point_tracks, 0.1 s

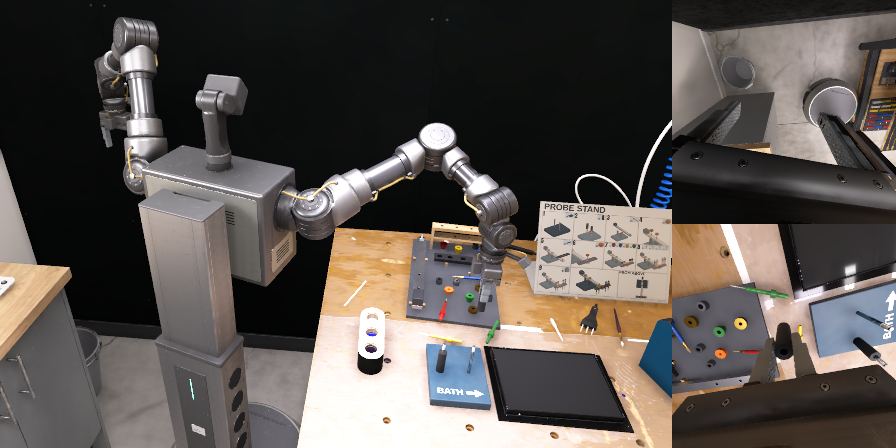R 407 194 1484, -2 85 52, -13 51 -85, 21. L -732 -267 1850, -2 86 51, 92 22 -32, 110. Base. Camera 1083, 2 -86 -51
0: (490.4, 257.6, 1.422)
1: (482.0, 288.9, 1.502)
2: (483.6, 298.2, 1.467)
10: (115.3, 111.5, 1.788)
11: (136.9, 148.5, 1.829)
12: (106.9, 142.0, 1.871)
base: (0.000, 0.000, 0.000)

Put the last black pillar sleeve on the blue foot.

0: (489.4, 265.5, 1.374)
1: (480.7, 298.0, 1.451)
2: (482.3, 306.8, 1.420)
10: (115.2, 111.5, 1.789)
11: (136.9, 148.6, 1.829)
12: (106.9, 142.0, 1.871)
